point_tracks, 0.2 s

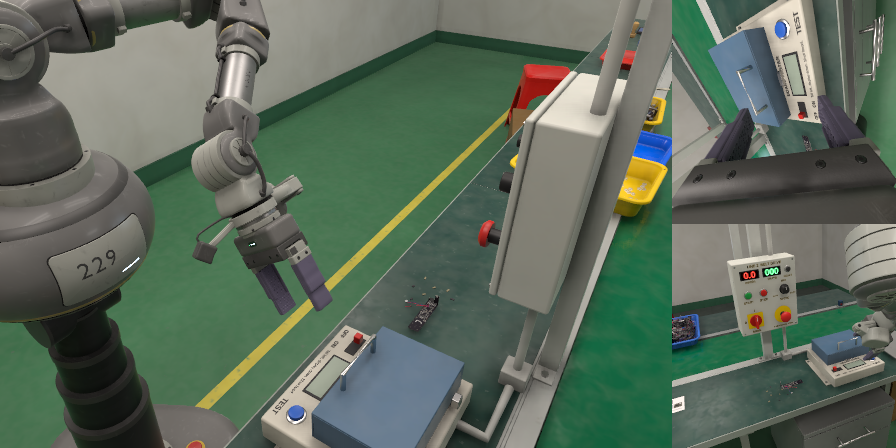R -49 110 743, 46 87 16, -62 19 76, 80. Camera 661, 0 -84 -55
0: (260.5, 227.0, 0.724)
1: (322.1, 297.3, 0.705)
2: (281.9, 302.7, 0.781)

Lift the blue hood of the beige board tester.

0: (263.9, 253.7, 0.724)
1: (331.4, 319.0, 0.707)
2: (287.7, 328.7, 0.777)
